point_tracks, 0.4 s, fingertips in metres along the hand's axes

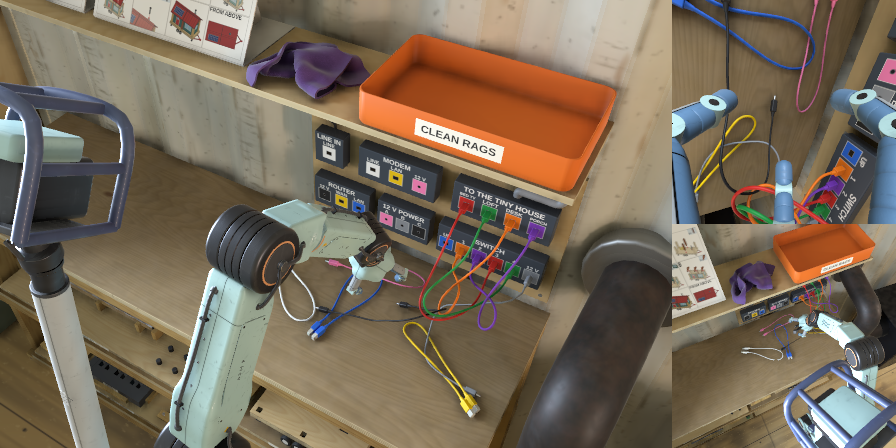R 85 107 1495, 12 33 94, 68 -71 16, 89, tips 0 -52 147, 46 26 147, -45 26 147. Base. Camera 1298, 0 -72 -70
0: (369.9, 256.2, 1.382)
1: (357.1, 289.4, 1.486)
2: (390.3, 253.7, 1.503)
3 thumb: (0.000, -0.052, 0.147)
4 index: (0.046, 0.026, 0.147)
5 middle: (-0.045, 0.026, 0.147)
base: (0.000, 0.000, 0.000)

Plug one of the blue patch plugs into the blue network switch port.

0: (354.8, 256.3, 1.426)
1: (344.8, 306.0, 1.492)
2: (369.8, 270.6, 1.547)
3 thumb: (0.000, -0.053, 0.147)
4 index: (0.046, 0.027, 0.146)
